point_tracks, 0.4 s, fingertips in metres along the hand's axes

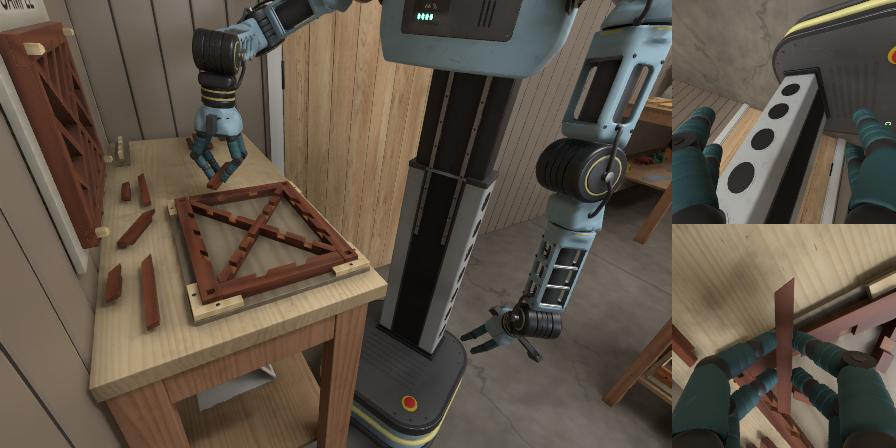R -239 -109 680, -16 85 51, 99 14 8, 9, tips 19 -12 131, 19 13 131, -19 13 131, -19 -12 131. L 398 274 859, 1 37 93, -83 52 -21, 112, tips 19 66 131, 19 -66 131, -19 -66 131, -19 66 131. Base. Camera 1220, 6 -85 -52
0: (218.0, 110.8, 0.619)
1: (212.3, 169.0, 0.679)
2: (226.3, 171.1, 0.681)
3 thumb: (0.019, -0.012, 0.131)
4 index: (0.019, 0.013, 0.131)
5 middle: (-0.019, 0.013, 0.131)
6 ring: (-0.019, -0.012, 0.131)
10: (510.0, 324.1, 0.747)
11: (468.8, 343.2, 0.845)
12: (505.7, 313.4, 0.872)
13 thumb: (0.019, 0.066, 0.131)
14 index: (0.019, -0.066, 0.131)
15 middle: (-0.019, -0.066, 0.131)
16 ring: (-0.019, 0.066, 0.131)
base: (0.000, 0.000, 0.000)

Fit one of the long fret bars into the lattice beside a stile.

0: (243.3, 127.4, 0.589)
1: (238.4, 186.8, 0.651)
2: (248.3, 188.6, 0.650)
3 thumb: (0.019, -0.002, 0.127)
4 index: (0.019, -0.003, 0.124)
5 middle: (-0.019, -0.004, 0.124)
6 ring: (-0.019, 0.002, 0.124)
10: (510.1, 324.3, 0.747)
11: (468.8, 343.3, 0.845)
12: (505.8, 313.5, 0.872)
